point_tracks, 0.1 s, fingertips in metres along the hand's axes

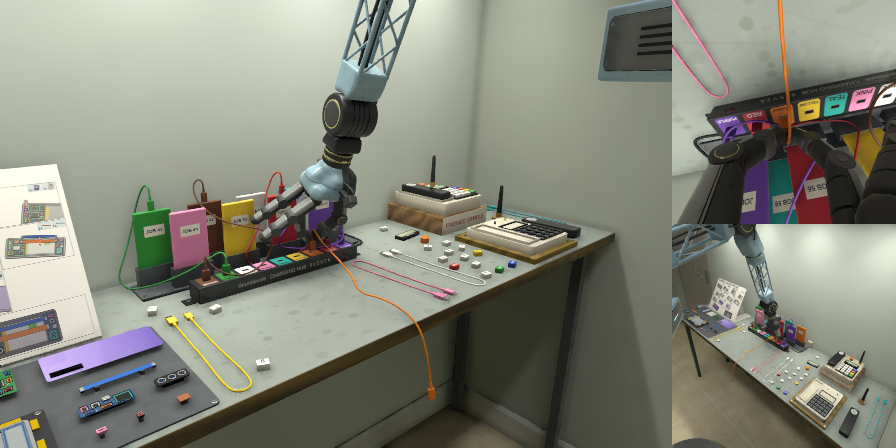R -48 20 1081, -27 83 49, -88 -1 -47, 1, tips 0 -10 175, 30 126 156, 0 14 178, -30 129 153. Base. Camera 1231, 0 -96 -29
0: (327.5, 185.1, 1.022)
1: (317.4, 232.2, 1.086)
2: (308.9, 232.3, 1.076)
3 thumb: (0.000, -0.010, 0.175)
4 index: (0.030, 0.126, 0.156)
5 middle: (0.000, 0.014, 0.178)
6 ring: (-0.030, 0.129, 0.153)
base: (0.000, 0.000, 0.000)

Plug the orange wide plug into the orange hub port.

0: (327.8, 190.4, 1.024)
1: (317.6, 237.4, 1.087)
2: (309.5, 237.4, 1.077)
3 thumb: (0.000, -0.012, 0.175)
4 index: (0.030, 0.127, 0.155)
5 middle: (0.000, 0.007, 0.177)
6 ring: (-0.030, 0.128, 0.153)
